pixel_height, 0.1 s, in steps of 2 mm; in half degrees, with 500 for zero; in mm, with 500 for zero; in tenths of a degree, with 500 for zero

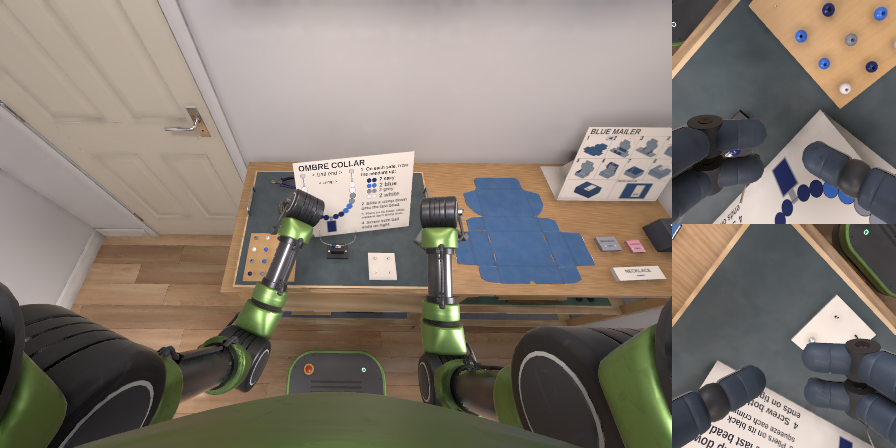R 278 741 377, 0 100 -1, -68 -1 -74, 20, tips 0 -19 129, 12 18 131, -12 18 131. L -121 768 409, 0 100 0, -66 0 75, 20, tips 0 19 129, 12 -18 130, -12 -18 131. Base. Camera 1769, 0 87 50, 100 0 0

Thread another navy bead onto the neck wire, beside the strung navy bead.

R427237514500500500501t500500500i500500500m500500500 L280240491500500500499t500500500i500501500m500500500 B500500500
